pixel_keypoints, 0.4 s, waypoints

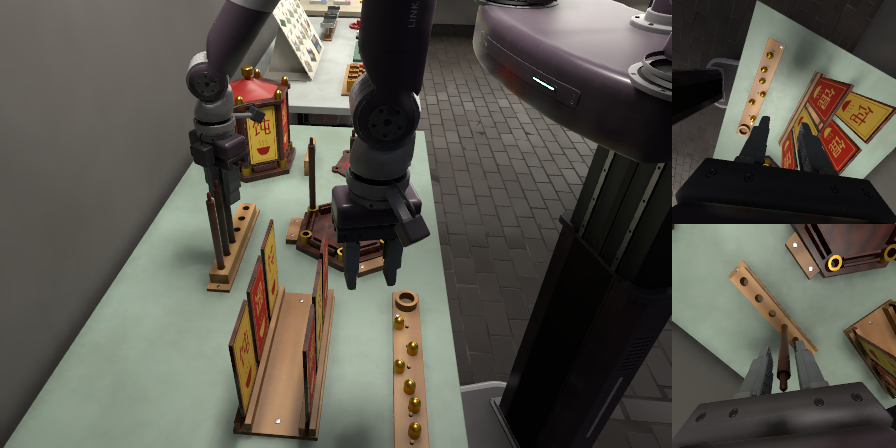R -211 -59 915, -2 80 59, 82 35 -45, 34. L 43 64 617, -2 81 59, -99 8 -14, 40. Base. Camera 646, 1 -81 -59

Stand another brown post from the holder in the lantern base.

R380366501384449492392454509 L539455500 B500500500
